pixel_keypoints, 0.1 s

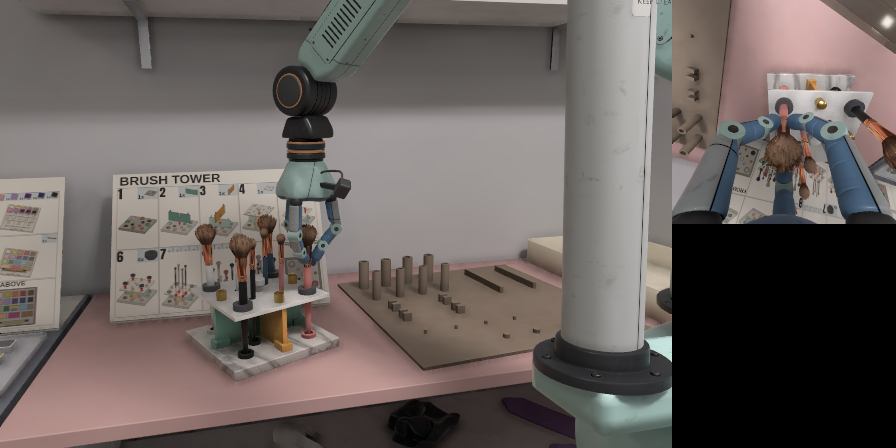R -46 47 817, 0 98 21, -99 3 -14, 11, tips 0 -13 147, 11 6 146, -13 8 146. Base. Camera 369, -2 -98 -20

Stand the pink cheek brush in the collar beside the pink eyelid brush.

R470431500481541500460542499t500498500i502501500m498501500 B500500500
